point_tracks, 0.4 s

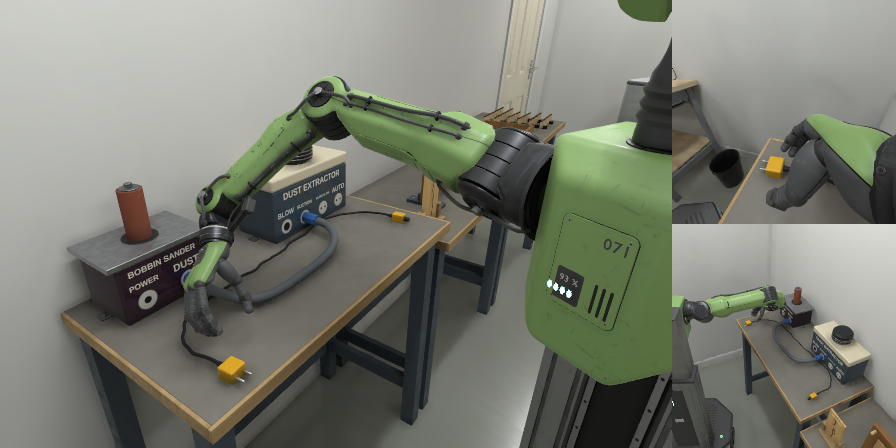R -183 163 756, 48 87 3, -57 34 -75, 58, tips 15 10 125, 21 84 125, 4 84 125, -12 84 121. Base. Camera 556, -1 -90 -43
0: (197.0, 256.3, 0.752)
1: (246.9, 305.1, 0.785)
2: (213.3, 327.6, 0.727)
3: (0.015, 0.010, 0.125)
4: (0.021, 0.084, 0.125)
5: (0.004, 0.084, 0.125)
6: (-0.012, 0.084, 0.121)
base: (0.000, 0.000, 0.000)

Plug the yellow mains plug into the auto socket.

0: (197.7, 255.9, 0.754)
1: (247.5, 304.7, 0.787)
2: (213.9, 327.2, 0.728)
base: (0.006, 0.000, 0.073)
